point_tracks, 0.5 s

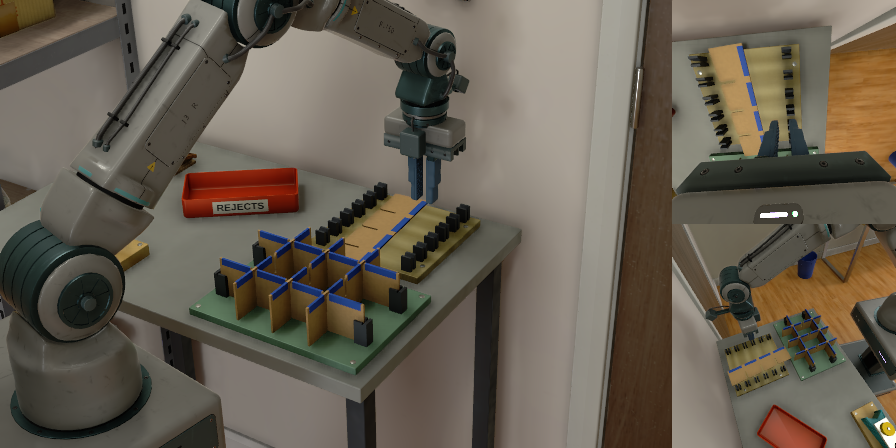R 131 -47 1659, 4 87 49, 83 24 -49, 14. Base. Camera 869, -4 -87 -49
0: (423.6, 117.1, 1.600)
1: (413.5, 188.7, 1.668)
2: (433.7, 194.0, 1.651)
base: (0.000, 0.000, 0.000)

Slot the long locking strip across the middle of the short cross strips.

0: (434.6, 116.8, 1.627)
1: (424.6, 187.1, 1.695)
2: (444.6, 192.3, 1.679)
